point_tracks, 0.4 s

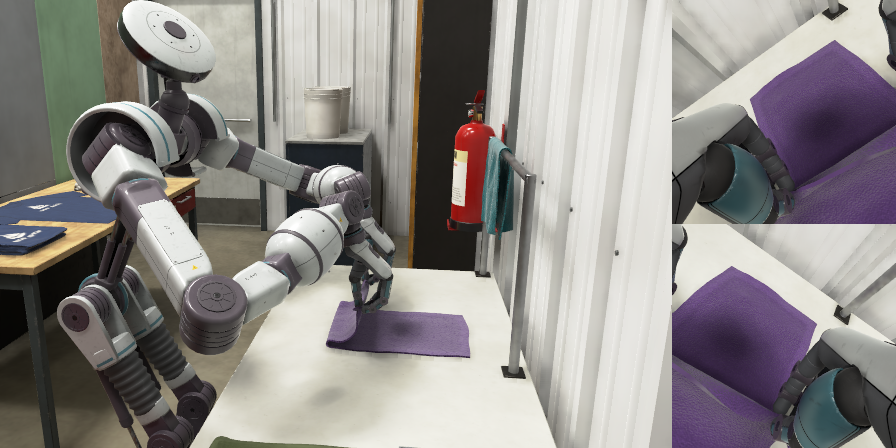R 66 198 1507, -27 92 29, 95 30 -4, 0, tips 23 51 152, 29 72 154, 6 69 153. L 90 149 1696, -28 92 29, -95 -31 5, 0, tips 21 -54 151, 27 -71 154, 6 -65 152. Base. Camera 1502, 0 -97 -26
0: (375.4, 258.9, 1.473)
1: (357.6, 300.9, 1.508)
2: (365.2, 303.3, 1.507)
3: (0.023, 0.051, 0.152)
4: (0.029, 0.072, 0.154)
5: (0.006, 0.069, 0.153)
10: (379.7, 237.1, 1.662)
11: (363.5, 274.7, 1.697)
12: (370.2, 276.9, 1.696)
13: (0.021, -0.054, 0.151)
14: (0.027, -0.071, 0.154)
15: (0.006, -0.065, 0.152)
base: (0.000, 0.000, 0.000)

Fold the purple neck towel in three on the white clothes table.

0: (391.8, 275.4, 1.478)
1: (371.9, 316.1, 1.513)
2: (379.4, 318.8, 1.512)
3: (0.025, 0.078, 0.139)
4: (0.029, 0.051, 0.145)
5: (0.007, 0.062, 0.149)
10: (394.3, 251.5, 1.667)
11: (376.2, 288.0, 1.702)
12: (382.9, 290.4, 1.701)
13: (0.025, -0.080, 0.139)
14: (0.029, -0.050, 0.145)
15: (0.006, -0.060, 0.149)
